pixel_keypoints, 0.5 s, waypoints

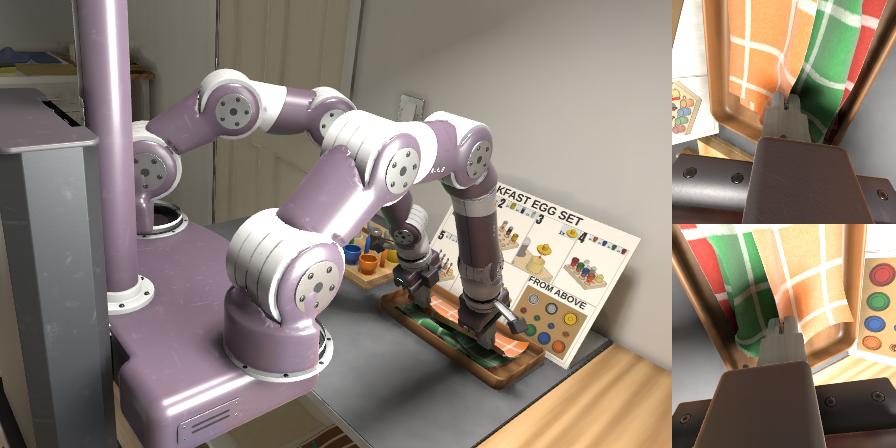R 298 229 1084, 22 73 65, 73 -57 39, 2. L 190 164 1193, 23 73 65, -73 57 -39, 2. Base. Camera 1474, 11 -90 -42

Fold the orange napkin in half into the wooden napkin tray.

R643615496639681492648669495 L575556496579618495583611494
